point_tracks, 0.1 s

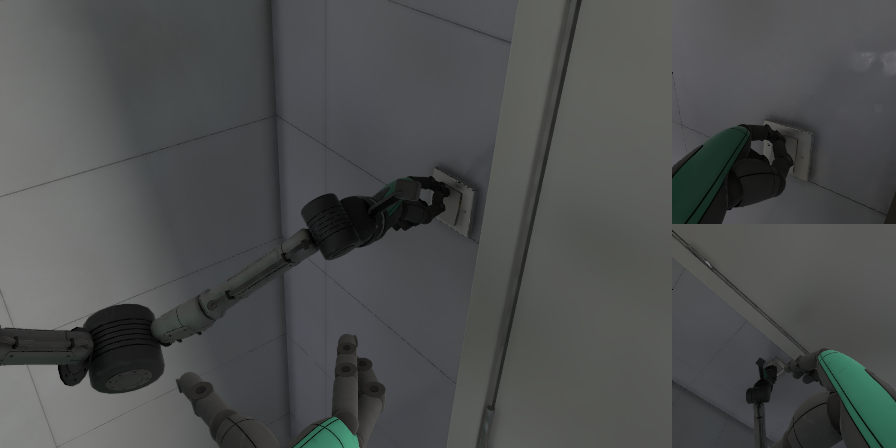R -45 105 475, -31 -45 84, 95 -14 27, 96, tips 15 -12 123, 21 106 124, 4 106 125, -13 107 122, -28 104 102. L 150 3 949, 72 46 53, -6 80 -60, 0, tips 33 -78 95, 26 -106 122, 5 -41 64, -10 -37 59, -22 -38 55. Camera 1825, 1 -83 -56
0: (320.9, 502.1, 0.374)
1: (191.3, 385.8, 0.459)
2: (348.2, 352.9, 0.491)
3: (0.015, -0.012, 0.123)
4: (0.021, 0.106, 0.124)
5: (0.004, 0.106, 0.125)
6: (-0.013, 0.107, 0.122)
7: (-0.028, 0.104, 0.102)
10: (382.3, 184.7, 0.886)
11: (438.7, 230.7, 0.943)
12: (438.3, 219.7, 0.955)
13: (0.033, -0.078, 0.095)
14: (0.026, -0.106, 0.122)
15: (0.005, -0.041, 0.064)
16: (-0.010, -0.037, 0.059)
17: (-0.022, -0.038, 0.055)

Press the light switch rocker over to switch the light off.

0: (326.3, 499.8, 0.376)
1: (196.3, 384.4, 0.461)
2: (352.1, 352.0, 0.493)
10: (385.8, 185.1, 0.890)
11: (441.3, 232.0, 0.947)
12: (441.0, 221.1, 0.959)
13: (0.033, -0.079, 0.095)
14: (0.031, -0.112, 0.120)
